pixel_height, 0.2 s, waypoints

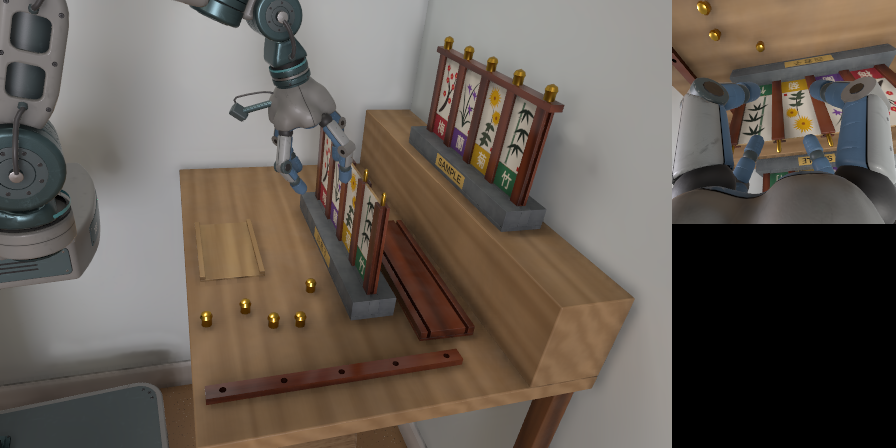R 3 366 811, 32 94 10, 57 -27 77, 84, tips 0 -51 158, 54 0 158, 0 52 157, -54 0 158. Base. Camera 595, 5 50 86, 100 -9 0

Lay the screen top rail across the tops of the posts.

R318182216493483502479t500512500i488500500m500488500r512500500 B500500500
